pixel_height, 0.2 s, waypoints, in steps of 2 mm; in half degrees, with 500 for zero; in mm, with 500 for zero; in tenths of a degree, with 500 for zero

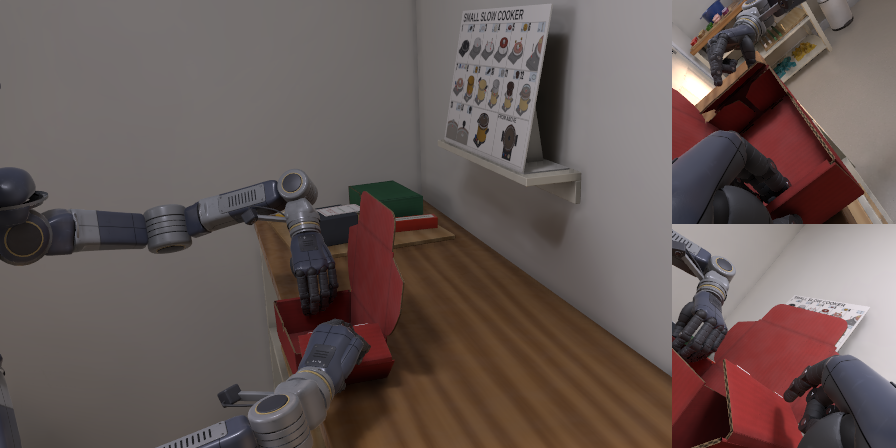R -20 492 965, 32 57 76, 22 -82 52, 45, tips 15 7 124, 15 90 126, 6 44 74, -10 40 66, -21 39 59. L -86 510 1218, 2 100 -7, -18 7 98, 4, tips 14 -35 124, 19 -54 125, 5 -54 125, -12 -53 121, -27 -54 109. Base. Camera 1421, -2 28 96, 100 6 0

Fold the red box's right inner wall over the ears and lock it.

R343355463500498500498t500500500i500496500m500500499r500501500l500500501 L307306455500500500496t502471487i500515493m500506497r500504498l500500500 B500500500
